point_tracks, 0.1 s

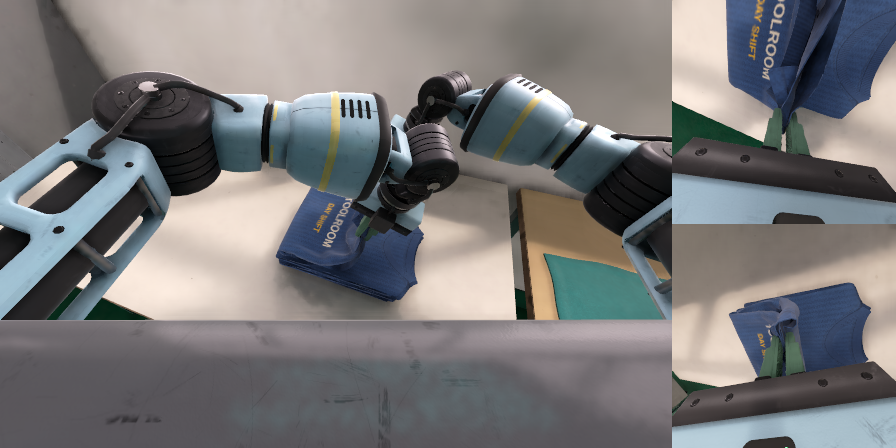R 129 -134 635, -30 46 84, 89 46 7, 6. L 57 16 519, -31 49 81, 89 46 7, 7. Base. Head 0 52. Camera 1432, 0 -62 -79
0: (415.5, 131.4, 0.535)
1: (383.2, 165.8, 0.634)
2: (392.7, 170.9, 0.636)
10: (393.3, 196.6, 0.422)
11: (369.6, 234.2, 0.520)
12: (357.5, 228.0, 0.519)
base: (0.000, 0.000, 0.000)
head: (-0.001, 0.908)

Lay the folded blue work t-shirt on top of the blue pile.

0: (422.3, 139.9, 0.543)
1: (388.1, 171.5, 0.642)
2: (396.9, 176.7, 0.645)
10: (401.8, 205.7, 0.431)
11: (374.6, 240.0, 0.529)
12: (363.8, 234.1, 0.527)
